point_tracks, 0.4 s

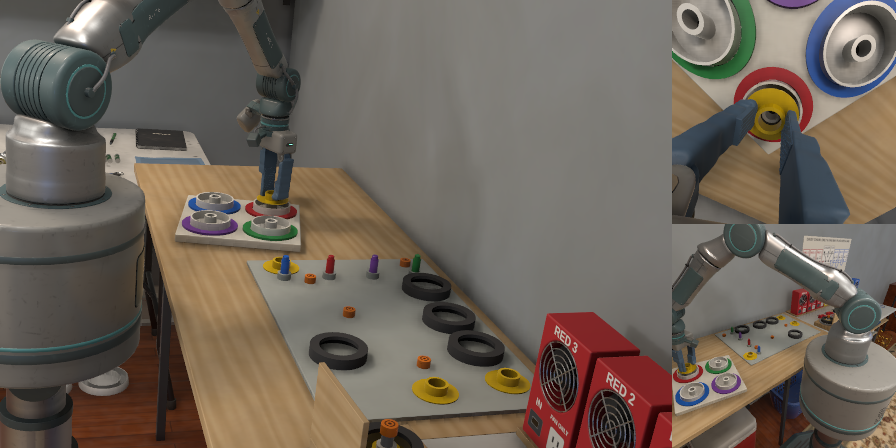R -153 -76 1987, -11 93 34, -63 -33 70, 34. Base. Camera 676, 11 -94 -33
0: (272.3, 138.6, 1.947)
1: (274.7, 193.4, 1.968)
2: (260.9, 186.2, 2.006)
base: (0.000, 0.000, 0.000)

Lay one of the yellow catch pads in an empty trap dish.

0: (272.0, 141.8, 1.949)
1: (273.3, 195.9, 1.974)
2: (261.8, 189.9, 2.005)
